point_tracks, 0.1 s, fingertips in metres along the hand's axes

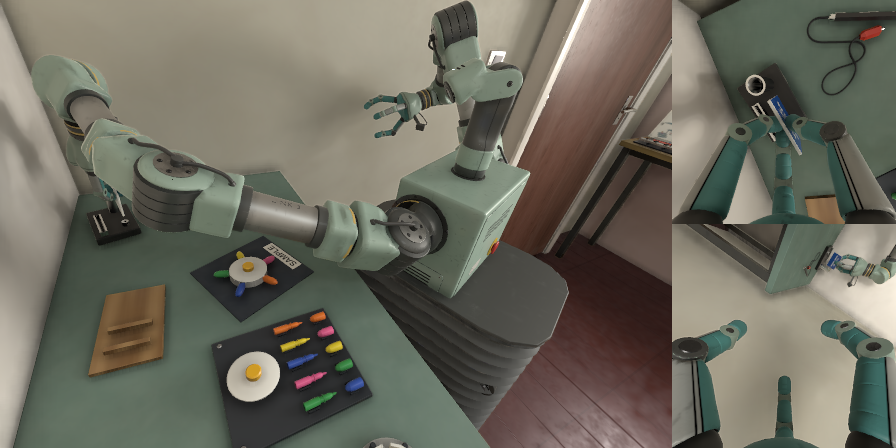R 124 -334 1017, -93 37 0, -29 -72 -63, 93, tips 0 -55 147, 47 27 147, -47 28 147. L -480 -69 687, -22 66 72, 78 -33 53, 1, tips 0 10 146, 6 -5 146, -6 -5 145. Base. Camera 1324, 10 -82 -57
0: (408.9, 104.2, 1.016)
1: (377.5, 134.0, 1.053)
2: (370.0, 101.1, 0.981)
3 thumb: (0.000, -0.055, 0.147)
4 index: (0.047, 0.027, 0.147)
5 middle: (-0.047, 0.028, 0.147)
10: (94.1, 144.7, 0.600)
11: (117.7, 189.8, 0.692)
12: (106.7, 192.4, 0.681)
13 thumb: (0.000, 0.010, 0.146)
14 index: (0.006, -0.005, 0.146)
15 middle: (-0.006, -0.005, 0.145)
base: (0.000, 0.000, 0.000)

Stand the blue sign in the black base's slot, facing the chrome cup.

0: (408.9, 104.3, 1.017)
1: (377.5, 134.2, 1.053)
2: (370.0, 101.1, 0.981)
4 index: (0.047, 0.028, 0.147)
5 middle: (-0.046, 0.028, 0.147)
10: (71.2, 152.5, 0.584)
11: (96.0, 198.0, 0.674)
12: (84.6, 200.6, 0.663)
13 thumb: (0.000, -0.003, 0.139)
14 index: (-0.008, 0.005, 0.136)
15 middle: (0.008, 0.005, 0.136)
